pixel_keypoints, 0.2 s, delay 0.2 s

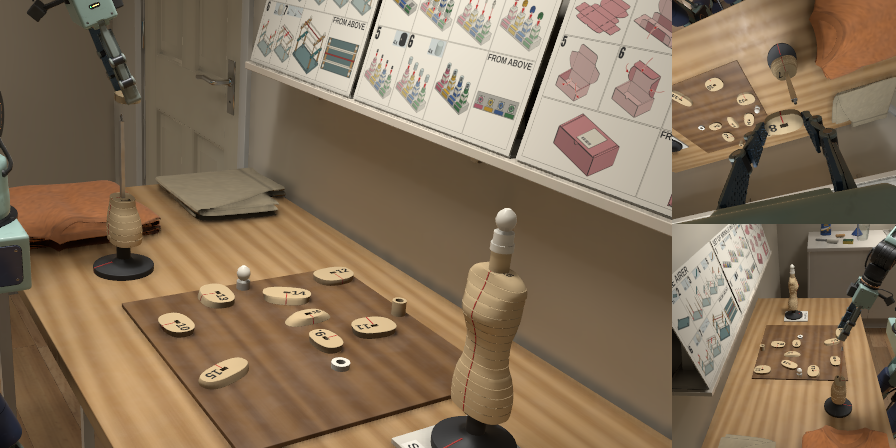R -366 -237 1436, 27 83 48, -46 -32 82, 61. Base. Camera 634, 7 -94 -33

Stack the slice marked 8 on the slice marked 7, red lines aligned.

R256214518289315520277302516 B500500500
